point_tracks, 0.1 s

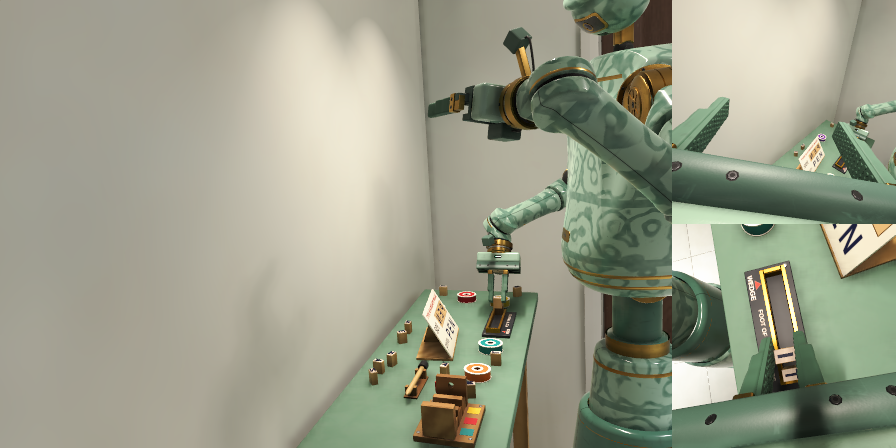R 428 195 1531, -13 93 -34, -92 1 39, 21. L 205 -167 890, -33 -6 94, 94 7 33, 110. Base. Camera 553, -9 -98 -17
0: (498.1, 253.6, 1.571)
1: (504.3, 297.0, 1.523)
2: (488.4, 296.3, 1.539)
10: (516.9, 104.2, 0.777)
11: (503.9, 119.7, 0.911)
12: (431.0, 108.7, 0.868)
base: (0.000, 0.000, 0.000)

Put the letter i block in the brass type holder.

0: (498.4, 255.5, 1.573)
1: (500.6, 298.7, 1.528)
2: (492.8, 298.4, 1.536)
10: (516.5, 104.3, 0.777)
11: (503.6, 119.7, 0.912)
12: (430.6, 108.8, 0.869)
